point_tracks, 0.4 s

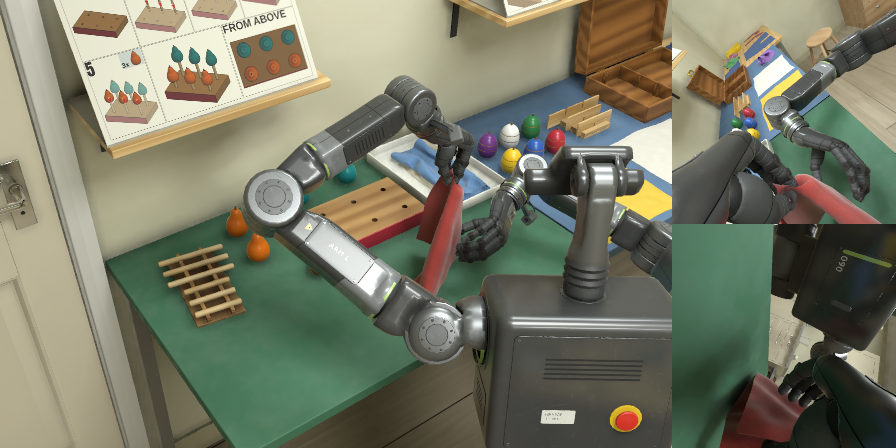R 252 43 1562, -92 37 9, 17 61 -77, 51, tips 15 14 124, 21 80 125, 4 80 125, -12 80 121, -27 82 109. L 221 -90 1473, 0 78 62, -82 36 -45, 0, tips 15 -40 123, 22 -53 126, 4 -51 124, -13 -47 122, -27 -49 109. Base. Camera 1083, 0 -78 -62
0: (513.8, 222.1, 1.552)
1: (453.2, 233.2, 1.589)
2: (463.5, 255.1, 1.535)
3: (0.015, 0.014, 0.124)
4: (0.021, 0.080, 0.125)
5: (0.004, 0.080, 0.125)
6: (-0.012, 0.080, 0.121)
7: (-0.027, 0.082, 0.109)
10: (456.0, 122.5, 1.398)
11: (446.1, 178.0, 1.469)
12: (453.9, 174.6, 1.478)
13: (0.015, -0.040, 0.123)
14: (0.022, -0.053, 0.126)
15: (0.004, -0.051, 0.124)
16: (-0.013, -0.047, 0.122)
17: (-0.027, -0.049, 0.109)
base: (0.000, 0.000, 0.000)

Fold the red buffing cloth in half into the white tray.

0: (515.0, 224.0, 1.555)
1: (453.3, 230.5, 1.585)
2: (463.6, 252.3, 1.530)
4: (0.021, 0.079, 0.125)
6: (-0.012, 0.079, 0.121)
10: (456.8, 116.5, 1.390)
11: (446.8, 172.6, 1.461)
12: (454.6, 169.2, 1.470)
13: (0.017, -0.057, 0.116)
14: (0.020, -0.040, 0.121)
15: (0.004, -0.046, 0.122)
16: (-0.013, -0.048, 0.122)
